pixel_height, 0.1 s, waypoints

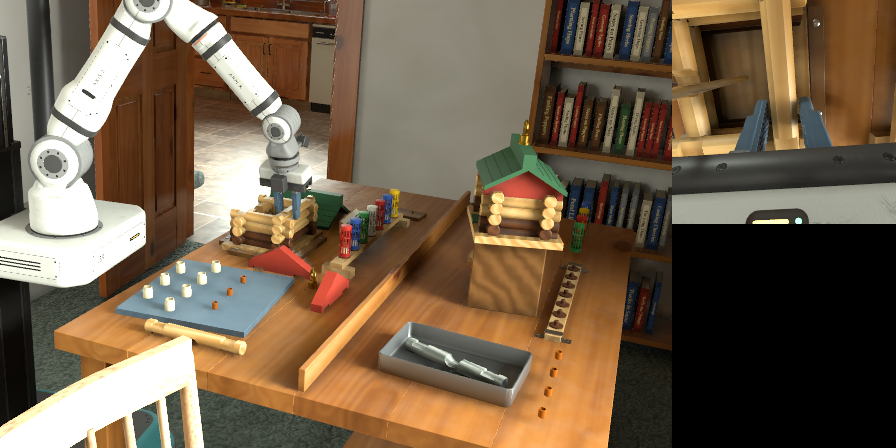R -76 559 1743, 10 97 24, 93 0 -37, 29. Base. Camera 654, 2 32 95, 100 -6 0

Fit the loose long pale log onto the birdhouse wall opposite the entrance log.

R288212094500500500514 B501500500
